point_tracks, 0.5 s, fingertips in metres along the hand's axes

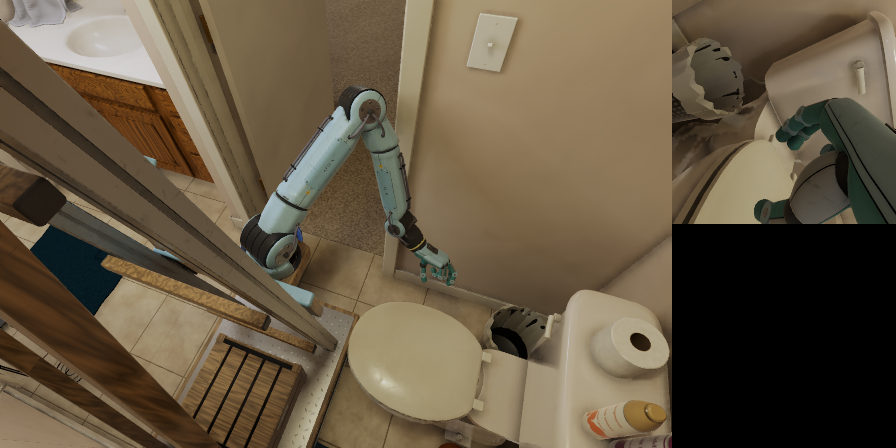R 327 180 1234, 10 90 43, 95 4 -31, 60, tips 15 10 125, 23 84 126, 6 84 125, -10 40 66, -21 39 60. Camera 1705, -6 -55 -84
0: (436.1, 246.0, 1.183)
1: (423.0, 277.1, 1.247)
2: (448.3, 279.3, 1.222)
3 thumb: (0.015, 0.010, 0.125)
4 index: (0.023, 0.084, 0.126)
5 middle: (0.006, 0.084, 0.125)
6 ring: (-0.010, 0.040, 0.066)
7 little: (-0.021, 0.039, 0.060)

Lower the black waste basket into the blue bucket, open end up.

0: (462.4, 270.8, 1.204)
1: (456.3, 296.2, 1.286)
2: (481.0, 297.6, 1.245)
5 middle: (0.006, 0.085, 0.125)
6 ring: (-0.010, 0.040, 0.065)
